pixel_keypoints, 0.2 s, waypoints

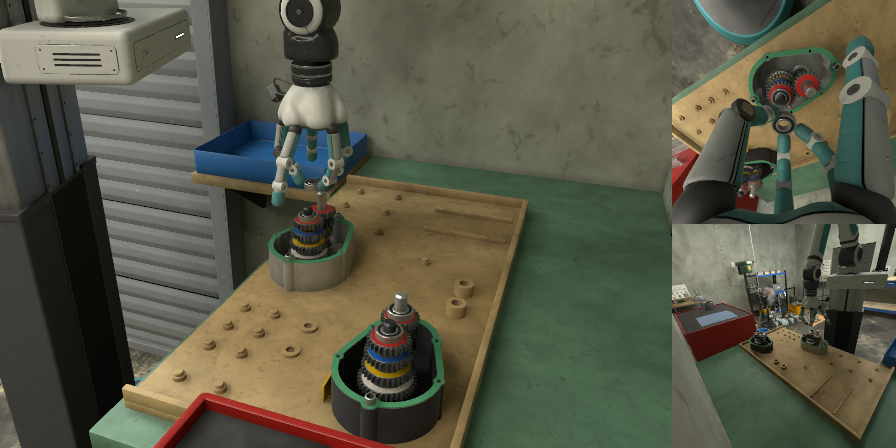R -34 -72 950, 1 90 43, 97 10 -22, 27, tips 0 -22 146, 98 -31 141, 13 18 146, -13 17 146, -89 -29 145. Base. Camera 527, 0 -90 -43

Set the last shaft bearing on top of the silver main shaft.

R482308534473417532493419535t500506497i500500500m497496498r504495498l500500500 B500500500
